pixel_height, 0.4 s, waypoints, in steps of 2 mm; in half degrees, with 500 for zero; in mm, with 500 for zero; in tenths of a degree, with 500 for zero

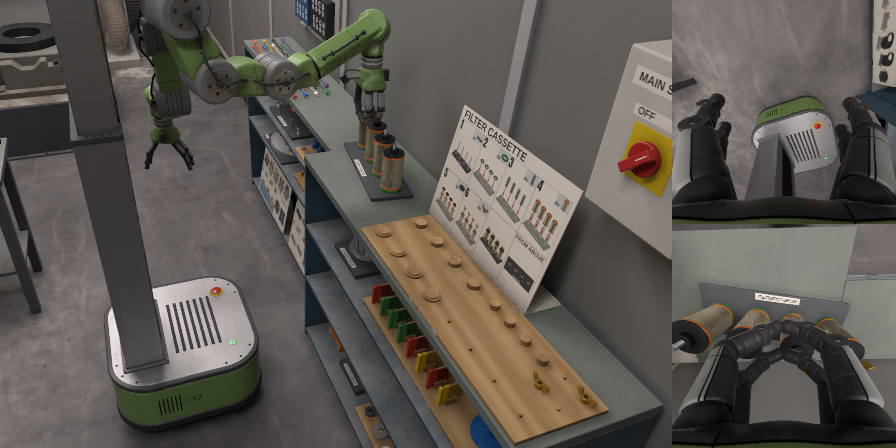R 112 696 1543, 0 100 1, -36 0 93, 0, tips 19 -7 144, 18 4 144, -18 4 142, -18 -7 144. L -548 1015 1817, 0 100 0, 100 0 0, 126, tips 18 74 147, 18 -74 147, -18 -74 147, -18 74 147. Base. Camera 1622, 2 57 82, 100 -3 0

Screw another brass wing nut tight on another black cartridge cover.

R374107473500491500532t500484502i500519503m500521504r500482503 L169163303 B500500500
